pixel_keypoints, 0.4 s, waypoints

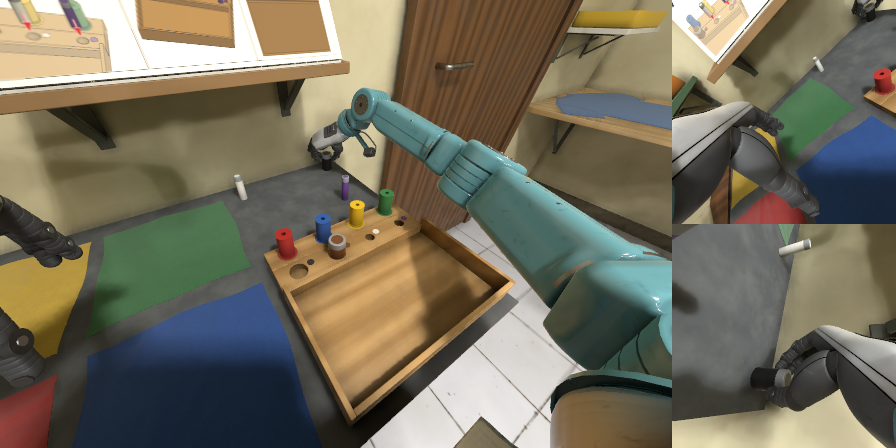R -28 -202 698, -1 22 98, -100 1 -1, 26, tips 15 27 124, 21 68 125, 4 68 125. L -239 61 190, 0 74 67, 53 57 -63, 96, tips 15 12 123, 21 -106 124, 4 -106 125. Base. Head -32 42. Camera 359, 0 -74 -67

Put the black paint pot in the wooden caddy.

R473389261479427307467428300t501511498i500493498m500497499 B500500500 E499500
